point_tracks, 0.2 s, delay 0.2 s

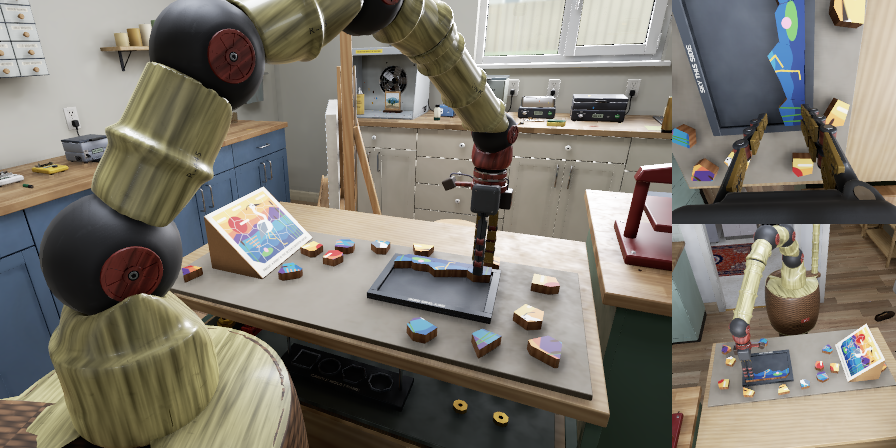R 317 78 927, 3 93 38, 45 -35 82, 55. Base. Camera 1359, -3 -92 -38
0: (485.3, 207.2, 0.882)
1: (476.9, 266.2, 0.896)
2: (482.6, 251.8, 0.958)
base: (0.000, 0.000, 0.000)

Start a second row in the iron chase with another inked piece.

0: (462.4, 220.5, 0.816)
1: (450.3, 283.0, 0.834)
2: (465.0, 267.8, 0.888)
